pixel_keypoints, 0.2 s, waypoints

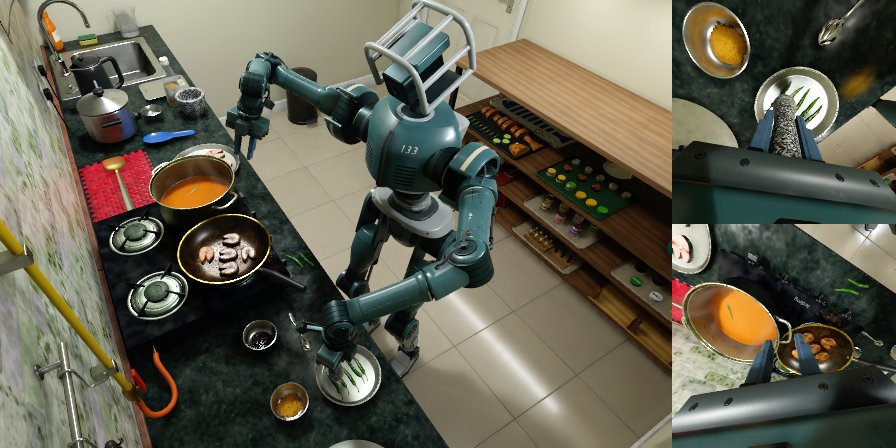R -268 -208 1282, -25 75 61, 92 39 -11, 30. L 2 345 1089, -1 69 72, 51 -62 60, 28. Base. Camera 1992, 0 -69 -72

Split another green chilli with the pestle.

R413338500400388500415398500 L498684520502709516494728522 B500500500
